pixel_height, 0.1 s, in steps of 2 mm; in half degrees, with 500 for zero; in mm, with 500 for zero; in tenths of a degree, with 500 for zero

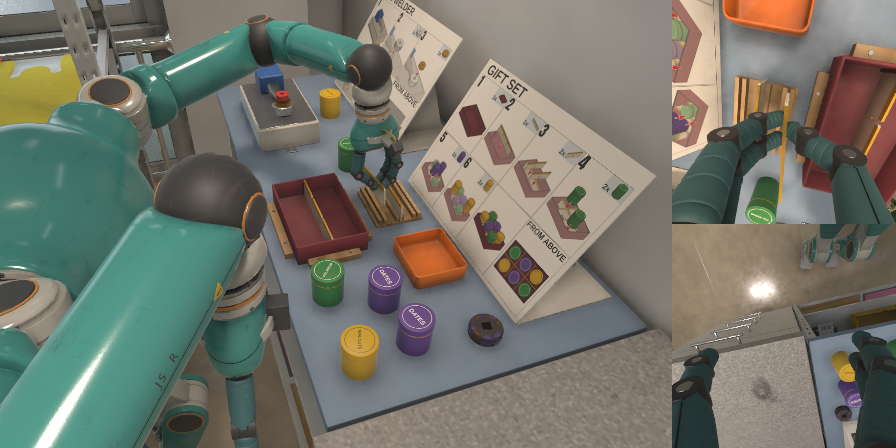R -84 445 265, 0 100 0, -14 0 99, 126, tips 0 -75 146, 12 74 147, -12 74 147. L 81 561 781, 11 99 5, -90 13 -41, 0, tips 0 8 145, 12 -6 146, -12 -6 146. Base. Camera 1517, 0 65 76, 100 0 0

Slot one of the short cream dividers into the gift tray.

R248393536 L373181478500482501500t500479489i500517492m500517492 B500500500
